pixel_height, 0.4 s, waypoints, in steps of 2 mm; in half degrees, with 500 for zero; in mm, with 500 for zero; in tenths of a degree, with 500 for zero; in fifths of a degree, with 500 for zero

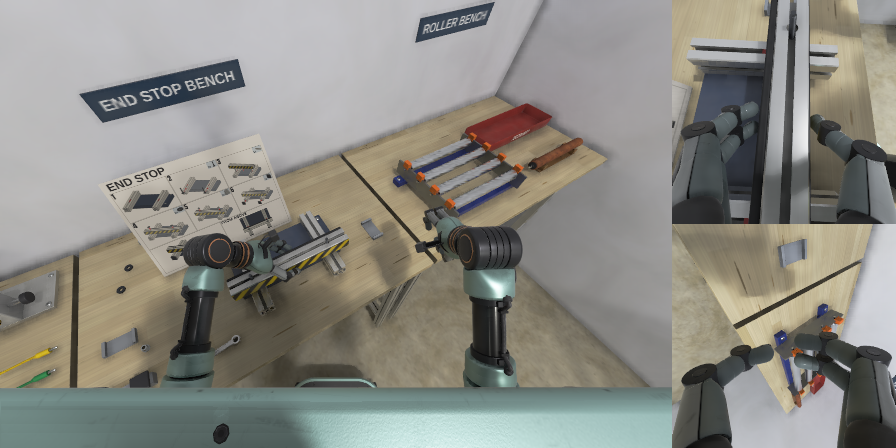R 247 536 357, 2 77 64, -31 -60 74, 20, tips 0 -19 130, 12 18 130, -12 18 131. L -126 624 325, 53 78 33, 50 2 -86, 55, tips 0 37 145, 12 -36 147, -12 -36 147. Base. Head 0 54. Camera 1572, 0 81 58, 100 0 0

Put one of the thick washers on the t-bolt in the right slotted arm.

R433231518500500500501t500500500i500500500m500500500 L289259474500500500511t500505500i500495500m500495500 B500500500 E499500
